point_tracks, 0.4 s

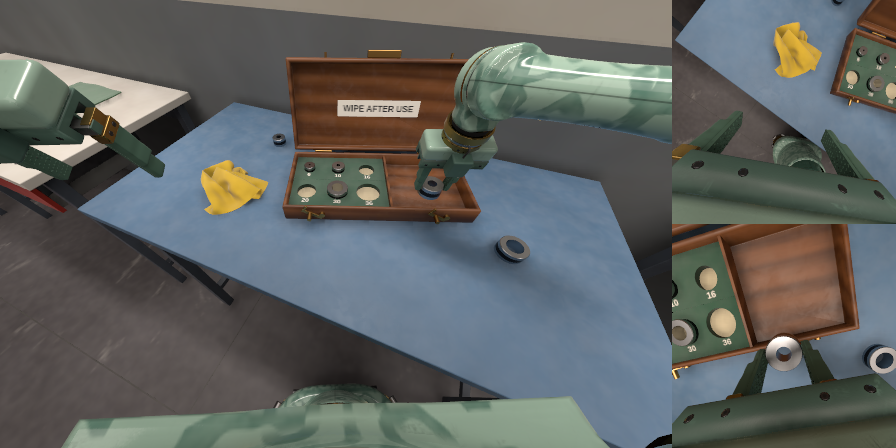R 202 -85 469, 1 44 90, 100 3 -2, 47. L -291 -72 283, -1 30 95, 100 -3 2, 110. Base. Camera 444, 0 -60 -80
0: (460.0, 137.7, 0.361)
1: (415.5, 182.1, 0.470)
2: (447.9, 182.9, 0.468)
10: (-51.5, 80.0, 0.168)
11: (156.4, 165.0, 0.284)
12: (51.4, 167.6, 0.282)
base: (0.000, 0.000, 0.000)

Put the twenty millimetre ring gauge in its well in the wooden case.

0: (394.6, 128.6, 0.375)
1: (368.4, 173.4, 0.484)
2: (394.9, 174.1, 0.483)
10: (-52.9, 80.3, 0.168)
11: (155.9, 165.2, 0.284)
12: (51.0, 167.9, 0.281)
